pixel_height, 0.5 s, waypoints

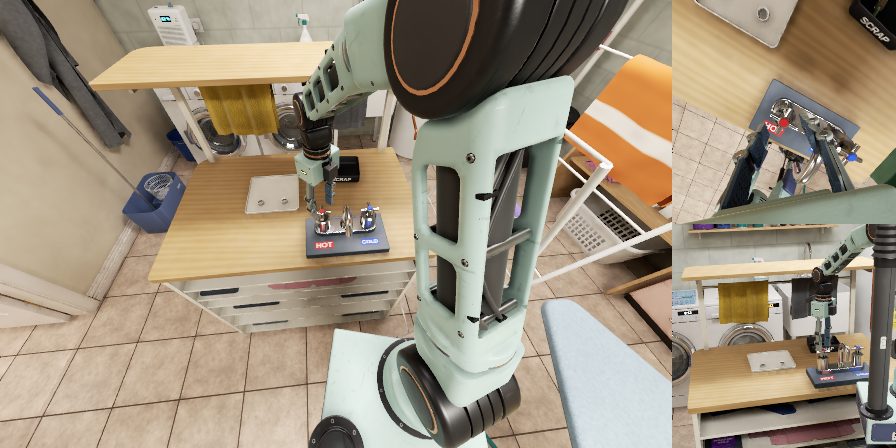R -43 494 445, 0 100 0, 65 0 76, 56. Camera 647, 0 80 60, 100 0 0

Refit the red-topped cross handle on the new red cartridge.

R326198232500500500544
